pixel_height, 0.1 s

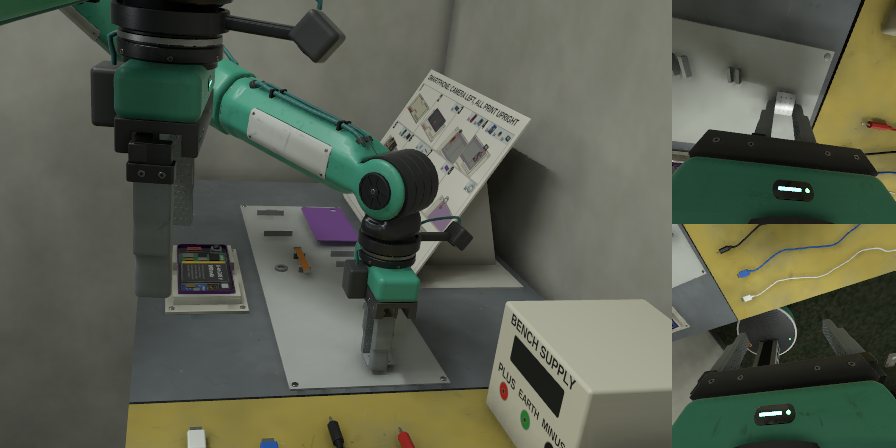R -96 189 450, 0 100 0, 8 0 -100, 110. L 87 434 748, 0 100 0, 21 0 -98, 27. Base. Camera 451, 3 35 94, 100 -10 0

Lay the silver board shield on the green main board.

R166237262 L367336030500500500498 B500500500
